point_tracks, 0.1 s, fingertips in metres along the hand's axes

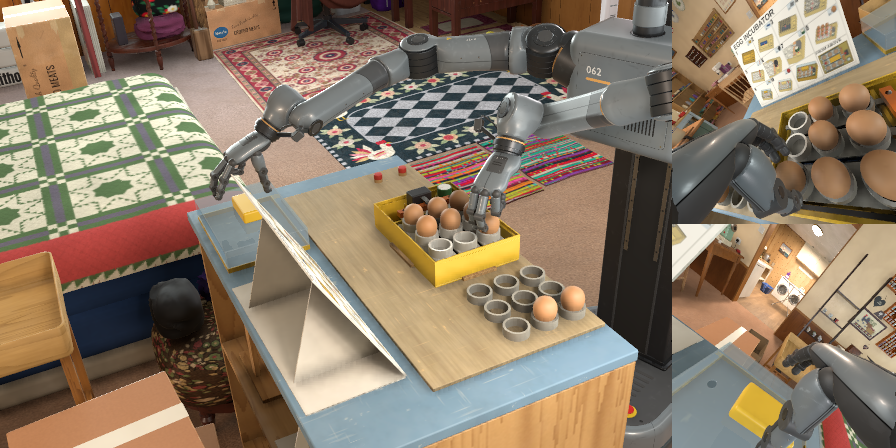R -214 -77 1733, -8 89 45, -92 12 -38, 96, tips 17 -13 122, 29 106 123, 6 107 125, -13 40 67. L 315 -16 1576, 10 85 52, 59 -47 65, 50, tips 17 -13 123, 27 -80 125, 6 -80 125, -13 -40 66. Base. Camera 1704, -9 -85 -51
0: (242.7, 140.0, 1.680)
1: (265.7, 186.8, 1.756)
2: (216.9, 191.7, 1.711)
3 thumb: (0.017, -0.013, 0.122)
4 index: (0.029, 0.106, 0.123)
5 middle: (0.006, 0.107, 0.125)
6 ring: (-0.013, 0.040, 0.067)
10: (486.2, 164.1, 1.514)
11: (493.9, 207.6, 1.599)
12: (478.4, 223.2, 1.554)
13 thumb: (0.017, -0.013, 0.123)
14 index: (0.027, -0.080, 0.125)
15 middle: (0.006, -0.080, 0.125)
16 ring: (-0.013, -0.040, 0.066)
base: (0.000, 0.000, 0.000)

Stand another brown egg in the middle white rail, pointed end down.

0: (242.8, 139.9, 1.680)
1: (265.7, 186.6, 1.756)
2: (217.0, 191.6, 1.711)
10: (490.1, 156.0, 1.488)
11: (497.5, 200.1, 1.575)
12: (481.6, 216.5, 1.528)
13 thumb: (0.017, -0.012, 0.123)
14 index: (0.027, -0.082, 0.125)
15 middle: (0.006, -0.081, 0.125)
